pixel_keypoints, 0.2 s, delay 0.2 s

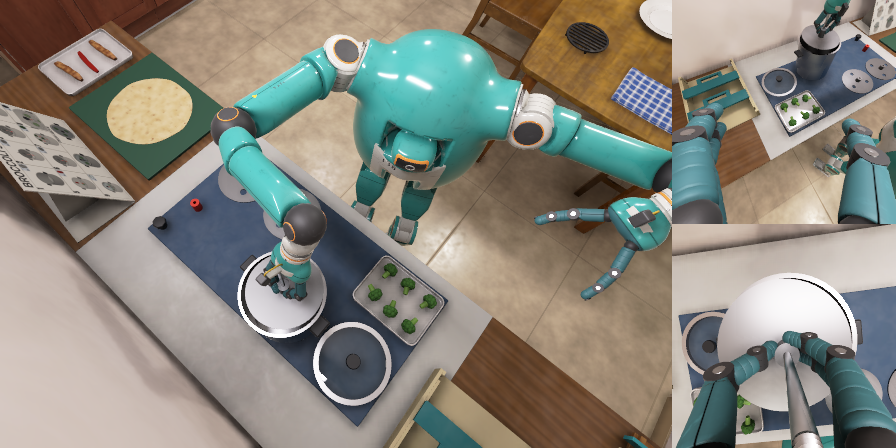R -116 139 796, -27 59 76, -71 -66 25, 11, tips 0 -15 145, 12 7 145, -12 20 147. L 413 55 657, -72 50 49, -33 -86 39, 126, tips 0 75 145, 12 -74 147, -12 -74 147. Base. Camera 1028, 4 -40 -92

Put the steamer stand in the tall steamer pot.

R456553514450600513443591510t500521490i500489494m500476490 L802493500 B500500500
